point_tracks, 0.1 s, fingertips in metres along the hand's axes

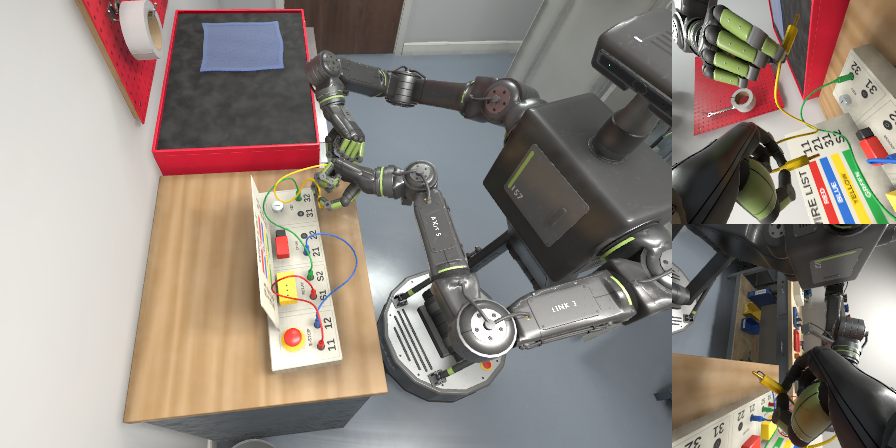R 7 -137 935, -30 90 32, 85 40 -33, 0, tips 18 37 106, 19 55 107, 6 45 62, -10 43 56, -22 42 51. L -47 -52 825, -83 56 6, 51 79 -35, 0, tips 18 -36 106, 19 -55 108, 7 -45 63, -10 -43 56, -22 -42 50. Base. Camera 901, 6 -52 -85
0: (353.9, 115.9, 0.897)
1: (334.3, 164.0, 0.939)
2: (341.5, 167.0, 0.932)
3 thumb: (0.018, 0.037, 0.106)
4 index: (0.019, 0.055, 0.107)
5 middle: (0.006, 0.045, 0.062)
6 ring: (-0.010, 0.043, 0.056)
7 little: (-0.022, 0.042, 0.051)
10: (360.3, 165.9, 0.818)
11: (315.2, 202.0, 0.822)
12: (310.5, 194.7, 0.829)
13 thumb: (0.018, -0.036, 0.106)
14 index: (0.019, -0.055, 0.108)
15 middle: (0.007, -0.045, 0.063)
16 ring: (-0.010, -0.043, 0.056)
17 little: (-0.022, -0.042, 0.050)
base: (0.000, 0.000, 0.000)

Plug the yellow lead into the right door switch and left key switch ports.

0: (353.9, 116.2, 0.896)
1: (334.2, 164.3, 0.938)
2: (341.5, 167.4, 0.931)
3 thumb: (0.019, 0.041, 0.105)
4 index: (0.020, 0.050, 0.105)
7 little: (-0.021, 0.041, 0.051)
10: (360.4, 166.4, 0.818)
11: (315.2, 202.4, 0.821)
12: (310.5, 195.1, 0.828)
13 thumb: (0.018, -0.041, 0.103)
14 index: (0.019, -0.051, 0.105)
16 ring: (-0.010, -0.043, 0.055)
17 little: (-0.021, -0.042, 0.050)
base: (-0.004, -0.007, -0.008)
